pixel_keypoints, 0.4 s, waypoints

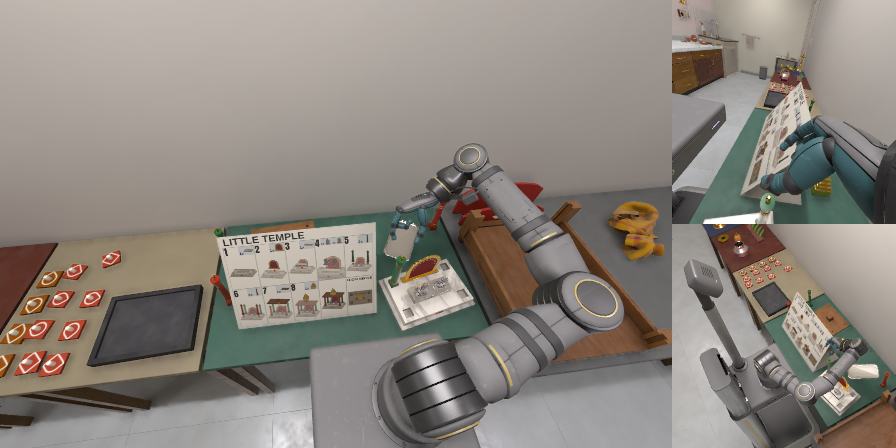R 164 32 637, -11 94 32, -98 -15 10, 25, tips 13 13 105, 13 65 106, 6 36 62. Base. Camera 790, 0 -63 -78

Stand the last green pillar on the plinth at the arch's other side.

R576444500575521500558517500t501500500i500500500m500500500 B504587500
